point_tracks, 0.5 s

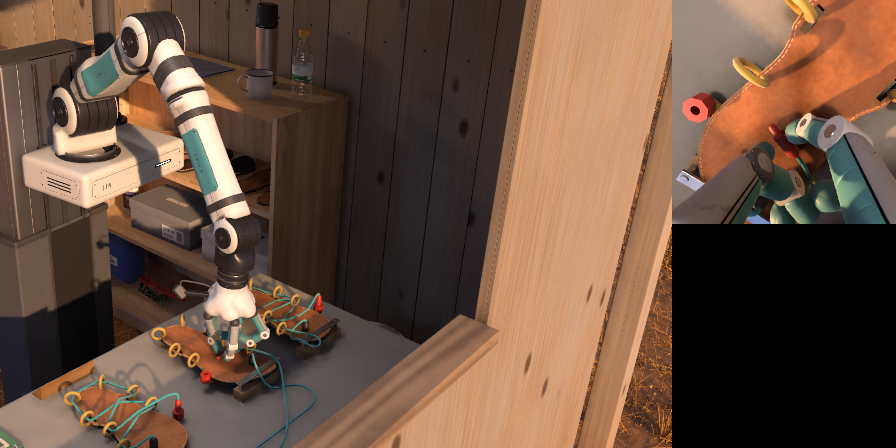R -218 248 1613, -14 92 38, 78 -13 61, 37, tips 0 25 107, 15 -5 147, 16 22 108, -16 22 108, -15 -5 147. Base. Camera 975, 7 -90 -43
0: (229.8, 295.0, 1.568)
1: (211.5, 352.0, 1.596)
2: (236.6, 345.6, 1.630)
3: (0.000, 0.025, 0.107)
4: (0.015, -0.005, 0.147)
5: (0.016, 0.022, 0.108)
6: (-0.016, 0.022, 0.108)
7: (-0.015, -0.005, 0.147)
base: (0.000, 0.000, 0.000)

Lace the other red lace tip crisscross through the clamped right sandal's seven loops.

0: (231.4, 295.8, 1.571)
1: (218.5, 352.3, 1.607)
2: (243.2, 343.7, 1.639)
3: (0.000, 0.024, 0.107)
5: (0.016, 0.021, 0.108)
6: (-0.016, 0.021, 0.108)
